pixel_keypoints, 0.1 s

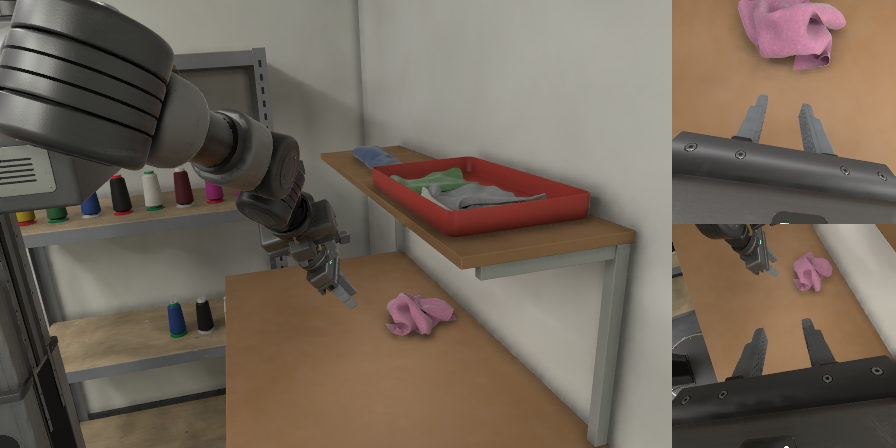R -30 50 800, 26 44 86, 94 -30 -13, 43. L 36 175 1151, 62 70 35, -3 48 -88, 39. Base. Camera 592, -7 -95 -30

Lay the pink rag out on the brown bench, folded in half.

R455542515459576522494563522 L490564497524624495521603497 B500500500
